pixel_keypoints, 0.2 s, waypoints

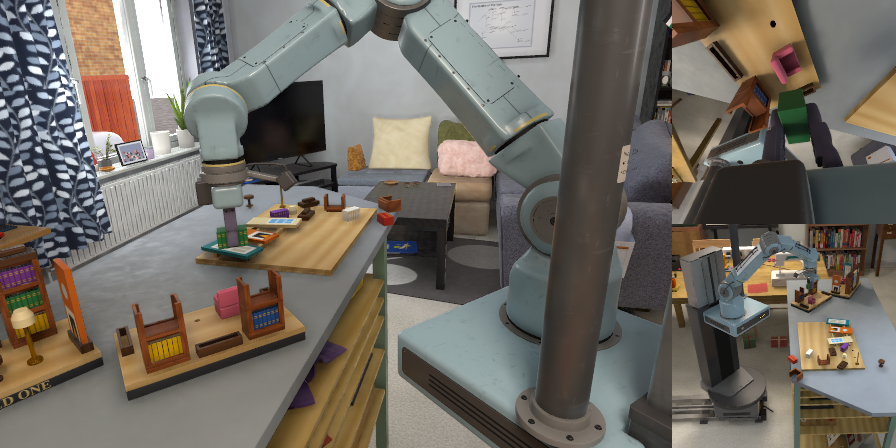R -160 20 708, 4 95 32, -25 -30 92, 22. Camera 393, -4 -95 -32

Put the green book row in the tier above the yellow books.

R359408429372537433370525429
